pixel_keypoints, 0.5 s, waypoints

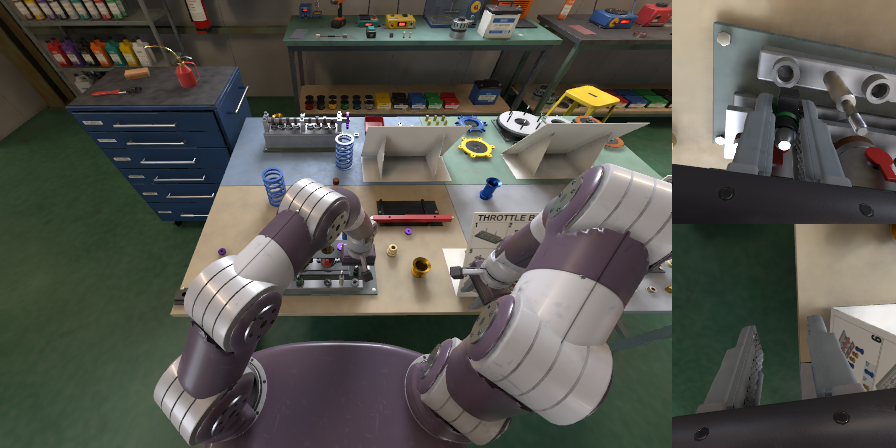R 364 197 694, -1 61 79, -12 -78 61, 38. L 64 149 827, -1 61 79, -100 0 -1, 20. Base. Head 0 52. Camera 1604, 0 -61 -79

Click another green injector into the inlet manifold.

R654578500 L521547503516575503522575502 B500500500 E501500
